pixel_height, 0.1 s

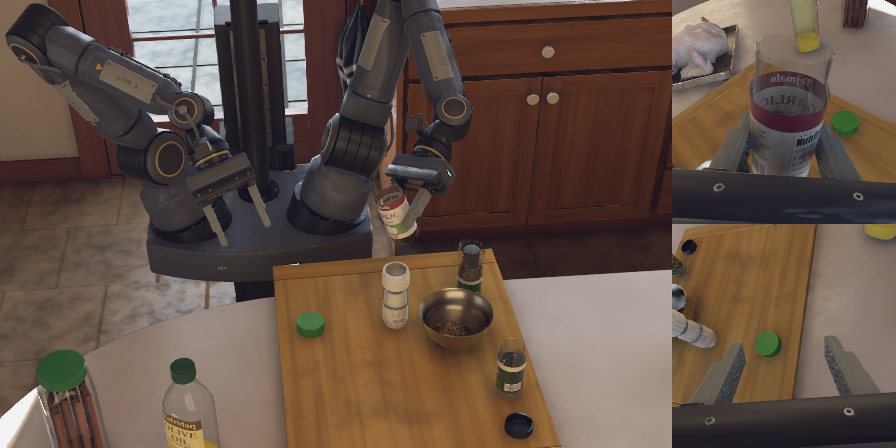R -183 1092 1433, 40 69 -60, -91 26 -31, 69. L 77 1084 1446, -49 42 -76, -73 28 62, 49. Camera 1303, -1 60 80, 100 2 0

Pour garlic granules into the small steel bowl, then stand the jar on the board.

R243229211 L378222193502509517490
